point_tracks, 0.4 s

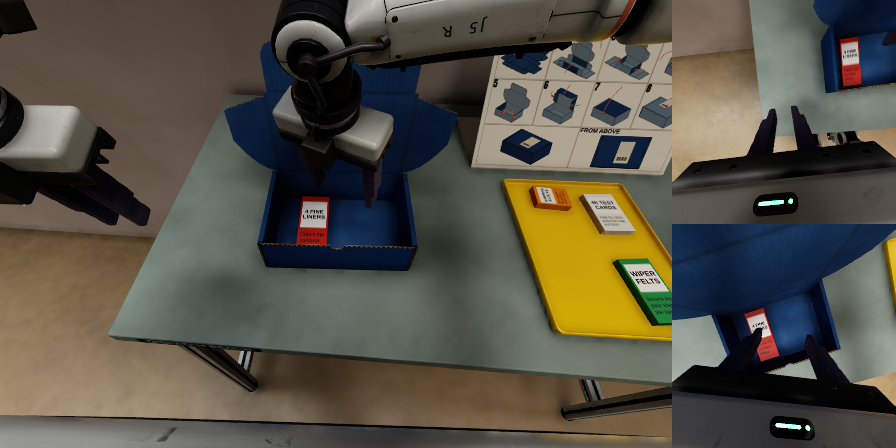R 13 -57 485, 11 38 92, 89 38 -27, 80. L -264 -13 387, 1 36 93, 100 2 -2, 28. Base. Head 2 54. Camera 496, 0 -59 -81
0: (334.3, 138.6, 0.375)
1: (315.3, 175.9, 0.498)
2: (372.4, 198.4, 0.472)
10: (35.6, 159.4, 0.275)
11: (141.9, 212.8, 0.386)
12: (104.2, 212.1, 0.387)
base: (0.000, 0.000, 0.000)
head: (0.028, 0.940)

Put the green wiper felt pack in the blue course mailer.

0: (415.0, 142.3, 0.370)
1: (399.8, 176.5, 0.498)
2: (435.0, 222.7, 0.444)
10: (36.2, 159.3, 0.275)
11: (142.3, 212.8, 0.386)
12: (104.5, 212.0, 0.387)
head: (0.029, 0.937)
